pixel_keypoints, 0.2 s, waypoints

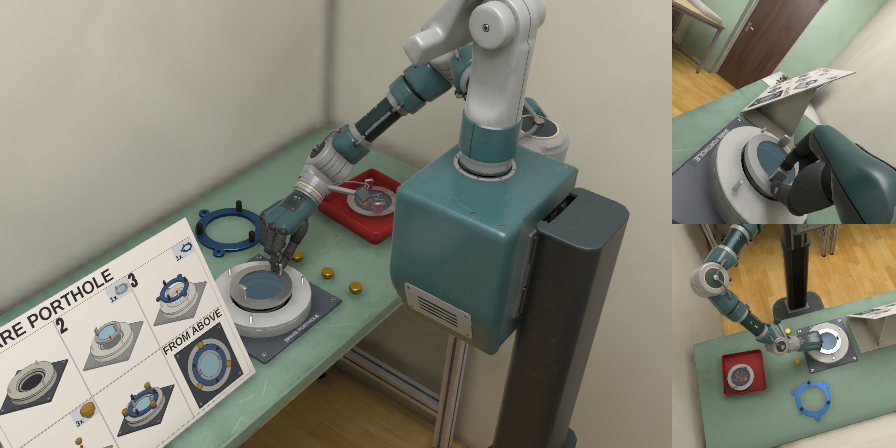R -109 76 1636, -27 91 32, -56 12 -82, 1, tips 16 35 124, 16 57 126, 7 45 63, -10 43 56, -22 42 51. Base. Camera 1112, 3 -80 -60

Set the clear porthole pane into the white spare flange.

R459472500444558499439559502t501511497i502490496m500500500r500500500l501500500
